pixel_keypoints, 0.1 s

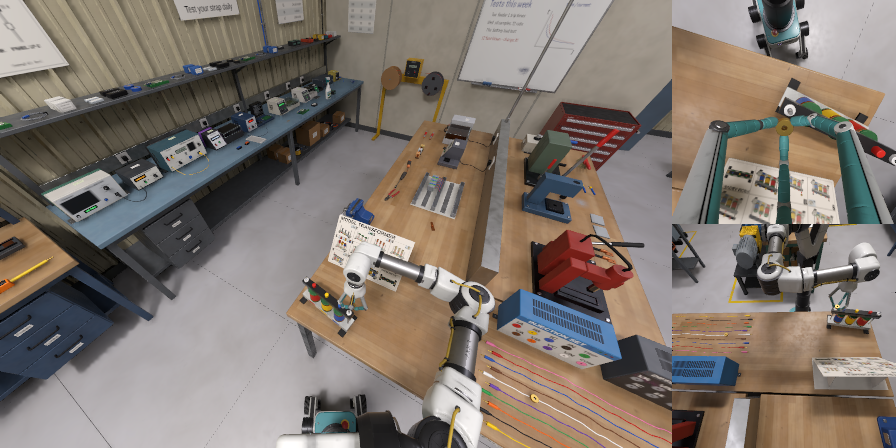R 71 346 951, 0 69 73, -73 -50 47, 22, tips 0 -17 198, 15 9 199, -15 9 199. Base. Camera 1136, 0 -68 -73

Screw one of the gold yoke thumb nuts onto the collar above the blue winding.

R514600502515622507510616499t500508497i486492495m513494496 B500500500
